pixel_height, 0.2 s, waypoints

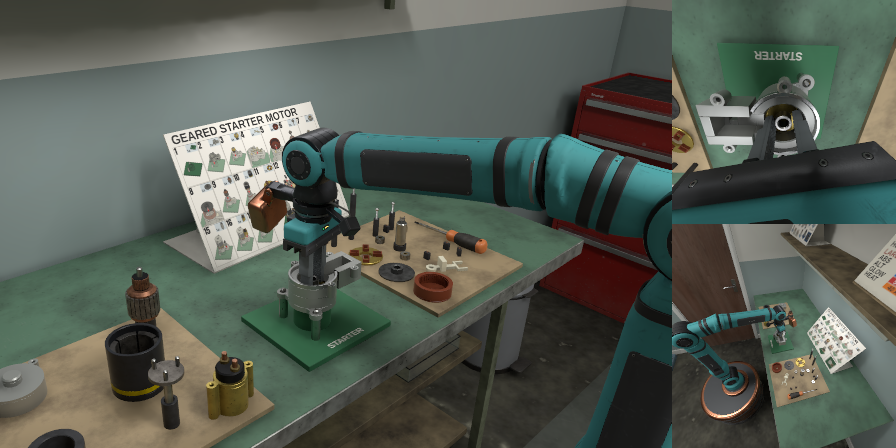R -21 554 920, 0 100 0, -53 0 -85, 25. Base. Camera 654, 2 44 90, 100 -4 0

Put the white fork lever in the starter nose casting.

R312272111500500500500 B500500500
